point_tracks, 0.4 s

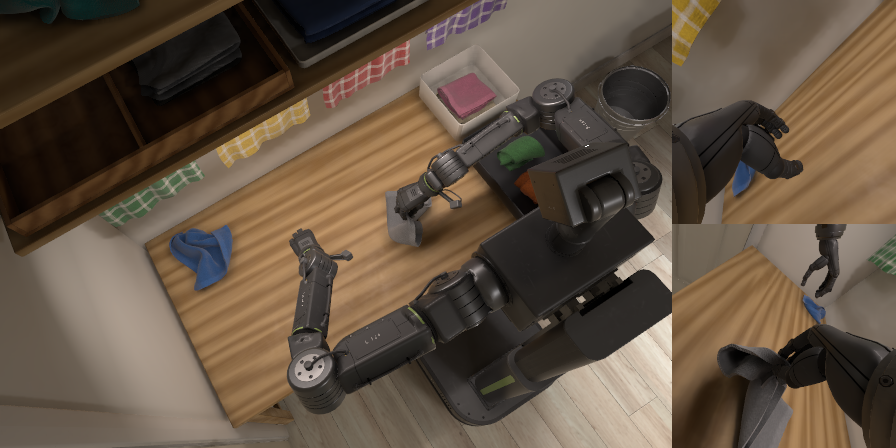R 198 -29 1439, 7 37 93, -96 29 -4, 0, tips 16 38 102, 20 52 107, 3 47 106, -11 41 103, -23 42 92. L -64 62 1407, 5 27 96, 45 85 -27, 42, tips 12 -12 104, 18 -67 105, 3 -67 105, -10 -67 102, -23 -69 92. Base. Camera 2288, -10 -36 -93
0: (411.0, 193.6, 1.328)
1: (411.7, 211.3, 1.440)
2: (404.7, 213.5, 1.439)
3: (0.016, 0.038, 0.102)
4: (0.020, 0.052, 0.107)
5: (0.003, 0.047, 0.106)
6: (-0.011, 0.041, 0.103)
7: (-0.023, 0.042, 0.092)
10: (306.2, 235.1, 1.292)
11: (316.0, 256.8, 1.399)
12: (305.7, 236.4, 1.415)
13: (0.012, -0.012, 0.104)
14: (0.018, -0.067, 0.105)
15: (0.003, -0.067, 0.105)
16: (-0.010, -0.067, 0.102)
17: (-0.023, -0.069, 0.092)
base: (0.000, 0.000, 0.000)

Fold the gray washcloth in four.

0: (397.8, 210.0, 1.346)
1: (400.6, 225.2, 1.458)
2: (394.3, 228.7, 1.456)
3: (0.017, 0.063, 0.088)
4: (0.017, 0.028, 0.096)
5: (0.004, 0.037, 0.100)
6: (-0.011, 0.040, 0.103)
10: (306.4, 235.1, 1.292)
11: (316.1, 256.9, 1.399)
12: (305.8, 236.4, 1.415)
14: (0.018, -0.067, 0.106)
16: (-0.010, -0.068, 0.102)
17: (-0.023, -0.069, 0.091)
